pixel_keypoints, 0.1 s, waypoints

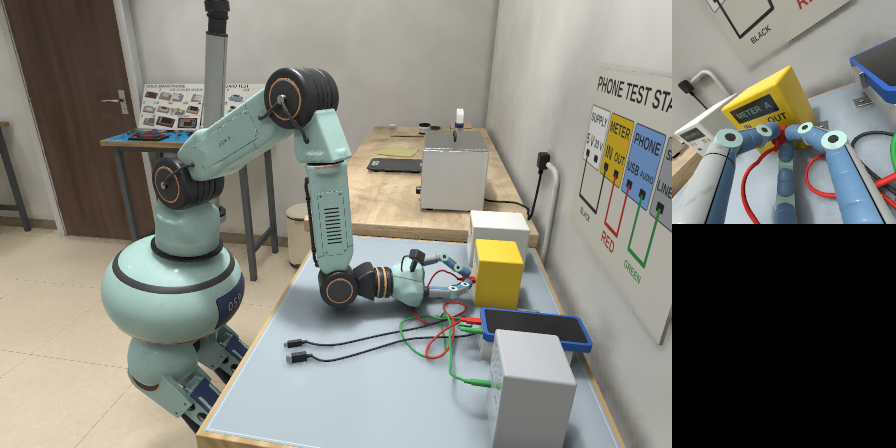R 253 112 876, 99 -1 10, 2 99 -16, 9, tips 0 -14 146, 8 5 144, -11 9 145. Base. Camera 489, -2 -93 -38

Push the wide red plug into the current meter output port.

R555582495615566495616595494t500496500i506503501m495501501 B500500500
